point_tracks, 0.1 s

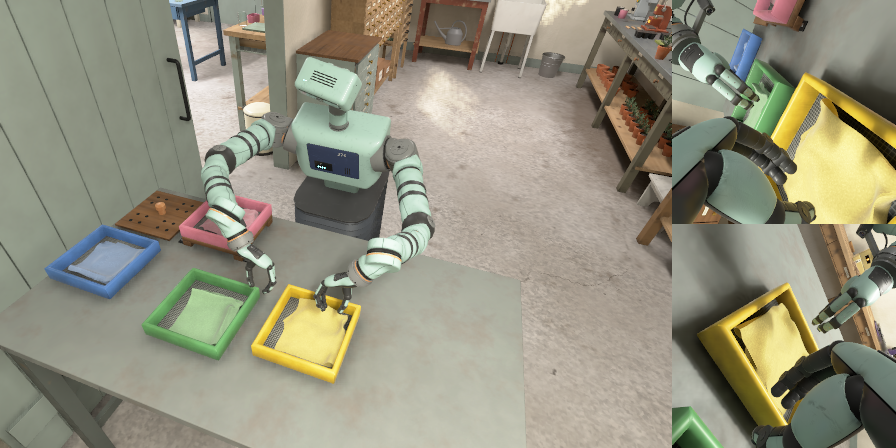R -195 157 996, -15 91 38, 95 24 -22, 27, tips 13 19 104, 18 60 106, 3 59 106. L -9 202 951, -14 91 38, 95 24 -22, 27, tips 13 -20 104, 18 -59 105, 4 -59 106. Base. Camera 858, 4 -77 -63
0: (262.0, 242.4, 0.951)
1: (250.0, 282.0, 1.001)
2: (266.8, 287.2, 0.991)
3: (0.013, 0.019, 0.104)
4: (0.018, 0.060, 0.106)
5: (0.003, 0.059, 0.106)
10: (338.6, 263.0, 0.906)
11: (340.4, 309.1, 0.946)
12: (322.3, 303.6, 0.956)
13: (0.013, -0.020, 0.104)
14: (0.018, -0.059, 0.105)
15: (0.004, -0.059, 0.106)
base: (0.000, 0.000, 0.000)

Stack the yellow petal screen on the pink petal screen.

0: (261.7, 241.8, 0.951)
1: (249.7, 281.5, 1.002)
2: (266.6, 286.6, 0.991)
10: (338.2, 262.2, 0.906)
11: (340.1, 308.4, 0.946)
12: (322.0, 302.9, 0.956)
14: (0.017, -0.059, 0.105)
15: (0.003, -0.059, 0.106)
base: (0.021, 0.035, 0.001)
